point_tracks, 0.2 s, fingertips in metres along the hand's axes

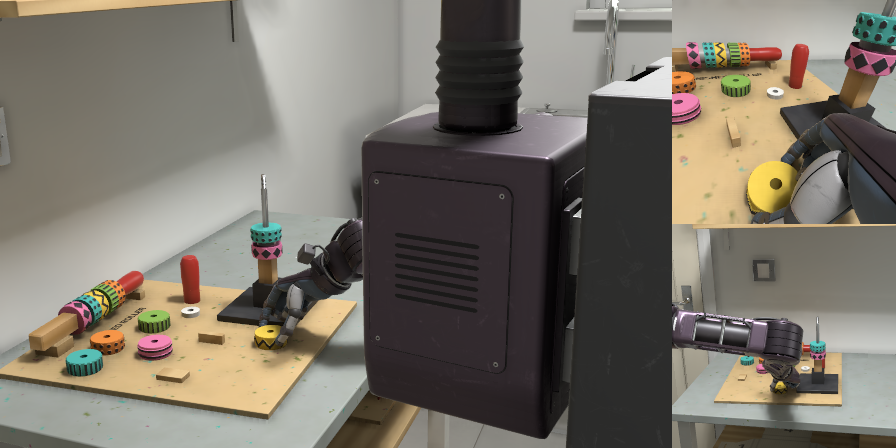R -96 159 1247, -46 89 -1, -48 -24 84, 32, tips 12 9 105, 12 69 105, 5 37 62, -8 34 56, -18 33 50. Base. Camera 541, -2 -96 -29
0: (307.8, 258.1, 1.248)
1: (278.2, 335.3, 1.225)
2: (263.9, 323.3, 1.269)
3 thumb: (0.012, 0.009, 0.105)
4 index: (0.012, 0.069, 0.105)
5 middle: (0.005, 0.037, 0.062)
6 ring: (-0.008, 0.034, 0.056)
7 little: (-0.018, 0.033, 0.050)
base: (0.000, 0.000, 0.000)

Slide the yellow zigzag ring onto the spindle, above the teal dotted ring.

0: (307.2, 261.5, 1.248)
1: (276.4, 337.8, 1.229)
2: (264.3, 327.5, 1.266)
3 thumb: (0.013, 0.016, 0.104)
4 index: (0.014, 0.061, 0.105)
5 middle: (0.005, 0.037, 0.060)
6 ring: (-0.008, 0.034, 0.054)
7 little: (-0.018, 0.033, 0.049)
